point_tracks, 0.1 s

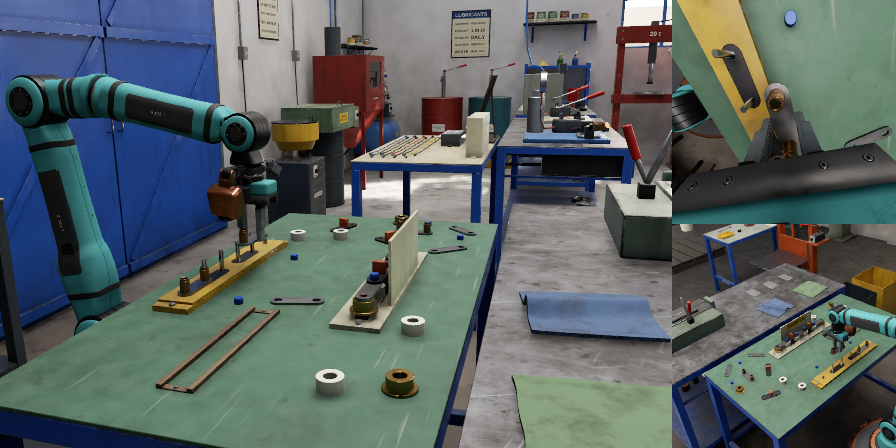R -183 24 1354, 3 97 23, 93 6 -36, 31. Base. Camera 429, -2 -97 -24
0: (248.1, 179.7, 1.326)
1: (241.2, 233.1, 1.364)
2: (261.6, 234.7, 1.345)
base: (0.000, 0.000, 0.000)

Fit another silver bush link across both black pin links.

0: (227.0, 176.3, 1.329)
1: (221.8, 229.9, 1.364)
2: (238.9, 231.0, 1.351)
